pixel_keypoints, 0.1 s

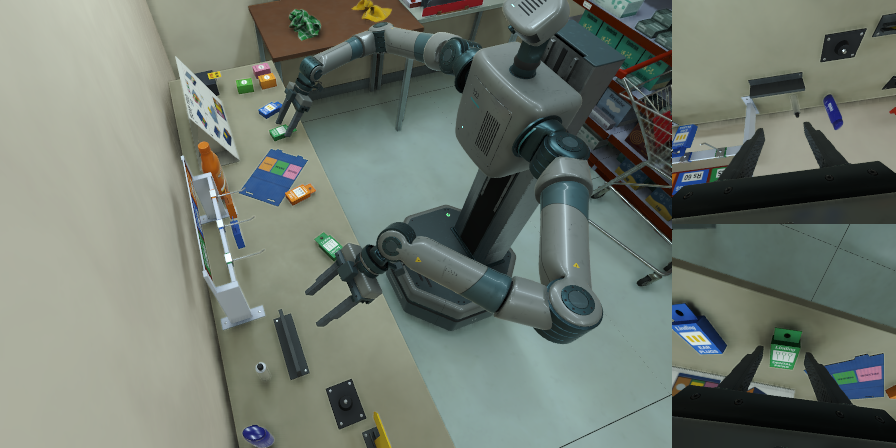R -212 -390 1581, -47 70 53, 49 71 -51, 76. L -44 194 925, -66 61 44, 35 76 -55, 72. Base. Camera 1093, 0 -58 -81

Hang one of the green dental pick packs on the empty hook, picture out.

R459319505442348505452368505 L514579500487647500474596500 B500500500
